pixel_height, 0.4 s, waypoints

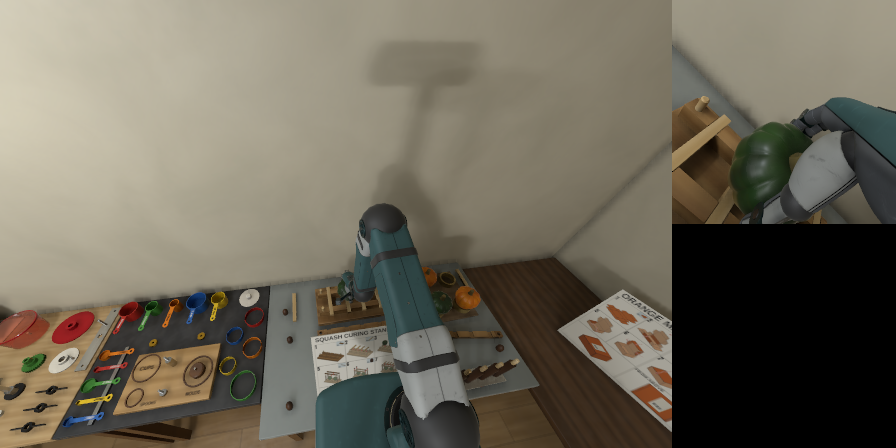R 53 886 529, 1 100 9, -22 -8 97, 92, tips 16 -7 124, 21 100 124, 4 100 124. Base. Camera 1033, 0 68 73, 100 0 0

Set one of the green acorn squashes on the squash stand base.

R337290138498494503486t500540501i499473501m501485499 B500500500
